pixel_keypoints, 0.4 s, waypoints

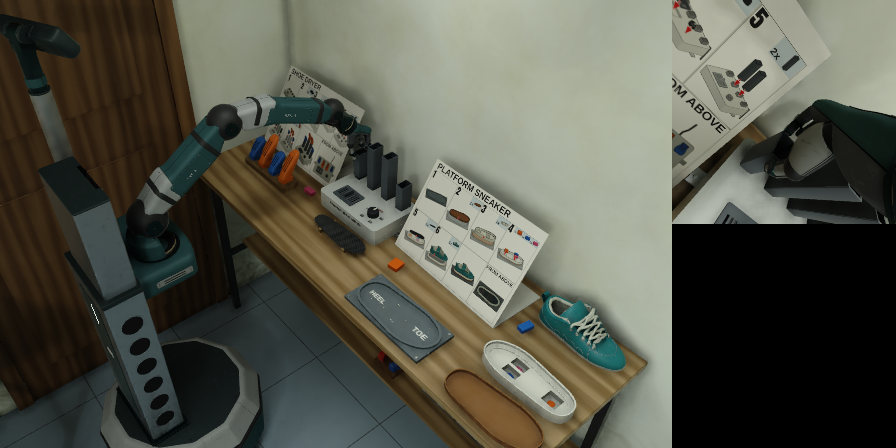R 83 -233 2124, 9 80 60, 76 -45 48, 25, tips 15 19 125, 16 72 126, 7 45 62. Base. Camera 1370, -2 -76 -66

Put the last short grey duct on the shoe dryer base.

R521351504521401505527396502t501521496i502479495m500500500 B500500500
